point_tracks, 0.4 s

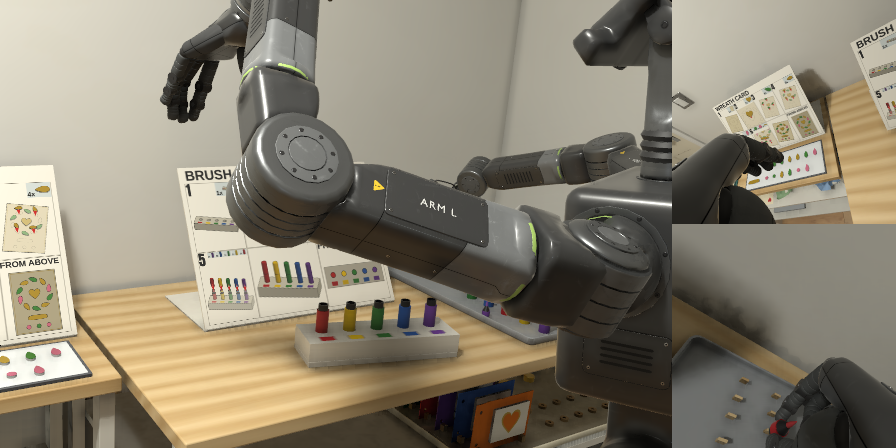R 233 59 1810, -8 96 25, -40 -26 88, 2, tips 15 35 124, 16 62 125, 6 44 67, -9 40 59, -21 40 54. L -142 -133 975, -8 97 25, 81 21 -55, 96, tips 15 12 123, 21 -106 124, 4 -106 125, -13 -107 122, -28 -104 102. Base. Camera 543, 8 -97 -25
0: (440.9, 198.2, 1.779)
1: (437.4, 249.8, 1.800)
2: (432.5, 247.0, 1.819)
3: (0.015, 0.035, 0.124)
4: (0.016, 0.062, 0.125)
5: (0.006, 0.044, 0.067)
6: (-0.009, 0.040, 0.059)
7: (-0.021, 0.040, 0.054)
10: (226.2, 18.3, 0.945)
11: (257.0, 123.3, 0.943)
12: (189.2, 111.2, 1.007)
13: (0.015, 0.012, 0.123)
14: (0.021, -0.106, 0.124)
15: (0.004, -0.106, 0.125)
16: (-0.013, -0.107, 0.122)
17: (-0.028, -0.104, 0.102)
base: (0.000, 0.000, 0.000)

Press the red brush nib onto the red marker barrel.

0: (432.6, 198.5, 1.682)
1: (428.9, 252.9, 1.703)
2: (424.3, 250.2, 1.721)
3: (0.017, 0.053, 0.118)
4: (0.018, 0.045, 0.120)
5: (0.006, 0.045, 0.063)
6: (-0.010, 0.041, 0.057)
7: (-0.021, 0.041, 0.052)
10: (226.1, 18.5, 0.945)
11: (256.9, 123.4, 0.943)
12: (189.1, 111.4, 1.007)
